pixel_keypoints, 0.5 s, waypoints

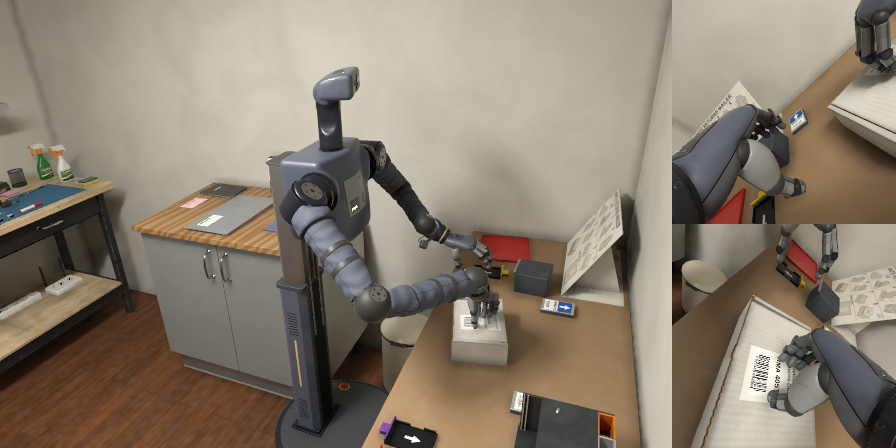R 426 284 1499, 10 91 40, 47 -40 79, 44, tips 15 17 124, 21 76 125, 4 76 125, -13 78 122, -27 80 109. L 470 146 1693, 47 84 27, -76 24 60, 80, tips 15 0 124, 21 -94 125, 4 -94 126, -12 -94 122, -28 -94 107. Base. Camera 1789, -7 -91 -41

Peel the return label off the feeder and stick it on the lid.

R631585501628646498634627503t500500500i500502500m500501500r500500500l500500500 L622520500624566498649559502t500500500i500500500m500500500r500500500l500500500 B500500500
